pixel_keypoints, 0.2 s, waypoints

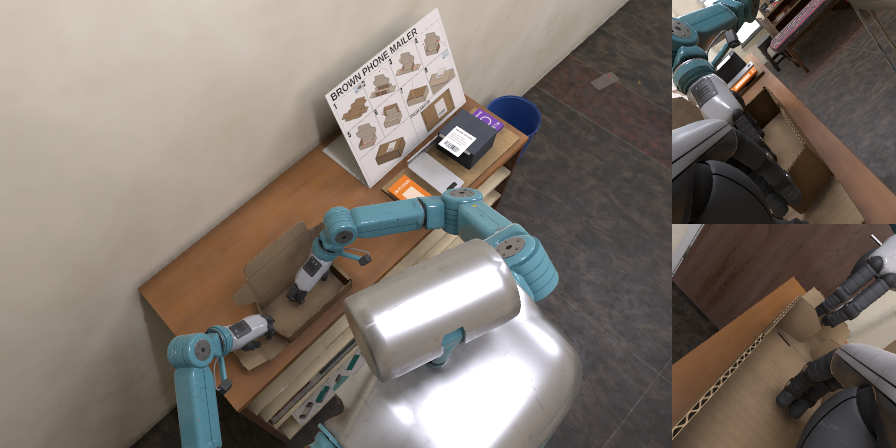R -60 161 1287, -2 42 91, -73 61 -30, 66, tips 15 5 124, 21 86 126, 4 86 125. L -171 267 1193, 13 41 90, -72 67 -20, 14, tips 15 -32 125, 21 -61 125, 5 -62 125. Base. Camera 1223, -6 -47 -88

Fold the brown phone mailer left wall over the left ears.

R476573512488582510465612511t501503500i500499500m500499501 L414653514422679512435661513t500500500i500500500m500500500 B500500500
